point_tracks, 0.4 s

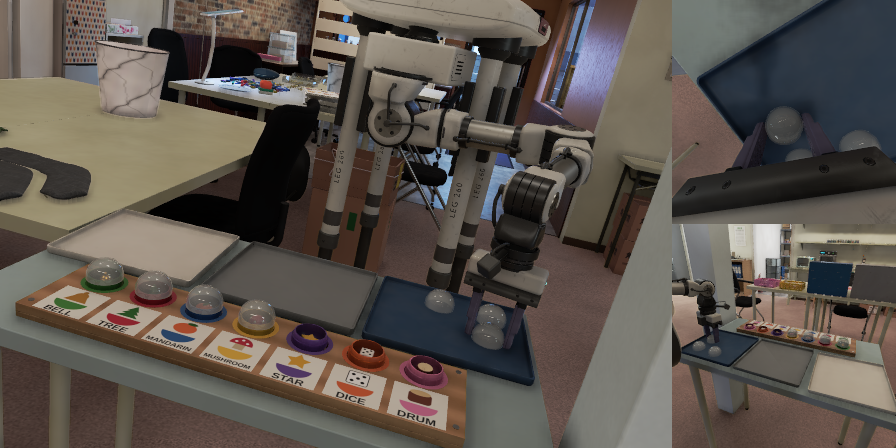R 240 170 864, -17 93 32, -88 -29 38, 50. Base. Camera 411, 17 -93 -32
0: (509.3, 261.9, 0.826)
1: (510.5, 339.9, 0.851)
2: (466.7, 323.6, 0.877)
base: (0.000, 0.000, 0.000)

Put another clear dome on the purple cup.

0: (510.2, 246.1, 0.815)
1: (510.7, 325.4, 0.840)
2: (467.7, 309.7, 0.866)
